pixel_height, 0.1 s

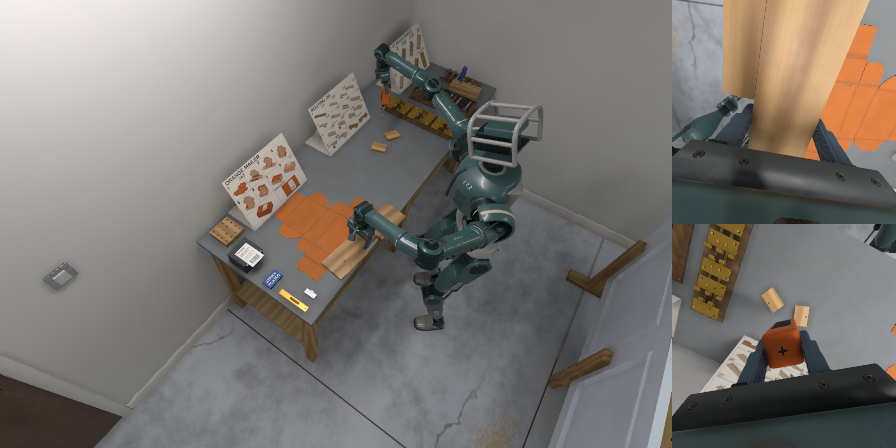R 278 1240 1708, 22 98 1, 3 0 -100, 42. L 116 1369 860, -2 100 0, -73 -1 68, 76. Base. Camera 1614, 1 82 57, 100 -1 0

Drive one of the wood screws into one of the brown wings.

R386087375500500500490 L358239248500500500490 B503523520
